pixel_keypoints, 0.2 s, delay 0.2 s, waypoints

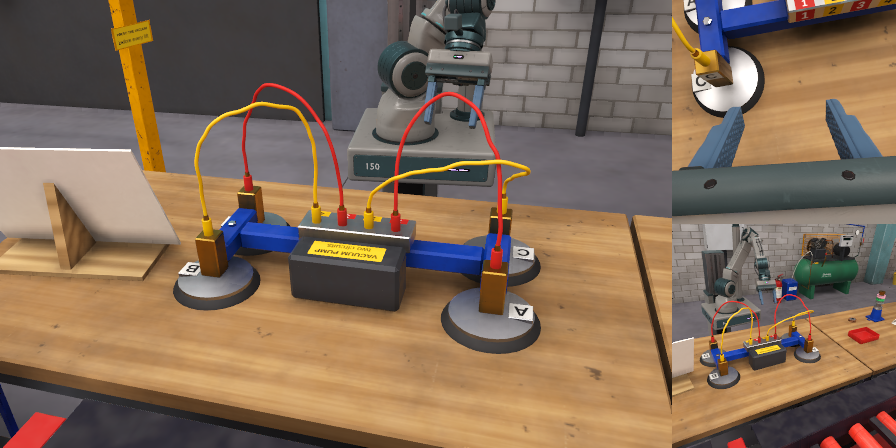R 206 -189 1114, -18 98 -7, -93 -15 33, 69. Base. Camera 606, -4 -87 -49

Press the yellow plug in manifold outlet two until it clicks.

done
